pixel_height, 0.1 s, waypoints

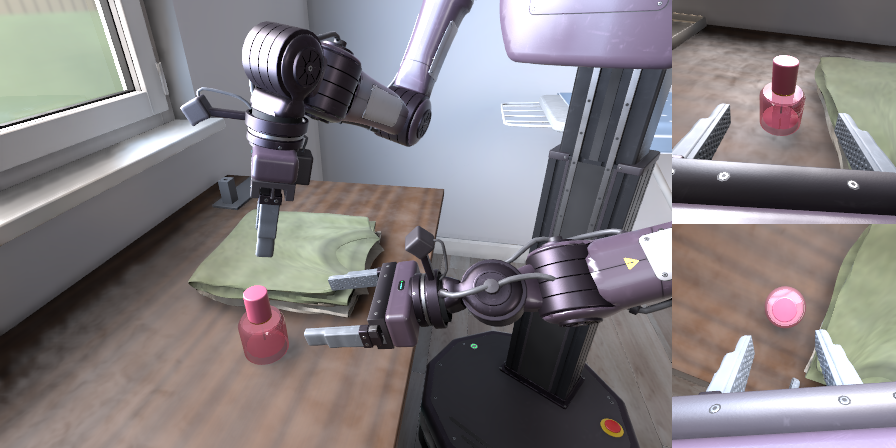R -108 249 429, -24 97 -4, -18 0 98, 56. L -35 350 398, -93 26 25, 26 0 97, 96. Base. Camera 449, -3 49 87, 100 7 0

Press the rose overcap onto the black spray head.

R263232201500500500500 L327306100500500500500 B500500501
